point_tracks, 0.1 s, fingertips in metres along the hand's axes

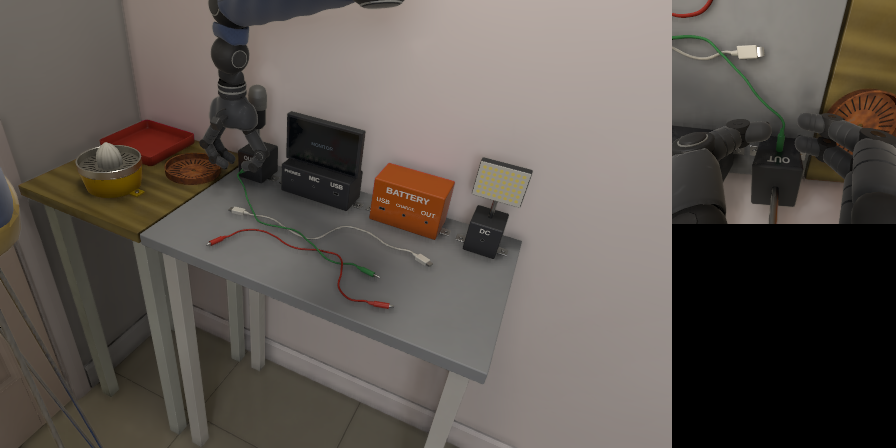R -235 -136 1139, -7 80 59, -92 -28 26, 29, tips 0 -26 159, 15 25 160, -15 25 160. Base. Camera 1415, 8 -82 -57
0: (233.1, 118.6, 1.068)
1: (244.8, 168.2, 1.132)
2: (227.0, 163.2, 1.145)
3 thumb: (0.000, -0.026, 0.159)
4 index: (0.015, 0.025, 0.160)
5 middle: (-0.015, 0.025, 0.160)
base: (0.000, 0.000, 0.000)

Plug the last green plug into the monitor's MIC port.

0: (234.5, 117.6, 1.042)
1: (245.6, 169.0, 1.104)
2: (228.4, 163.2, 1.120)
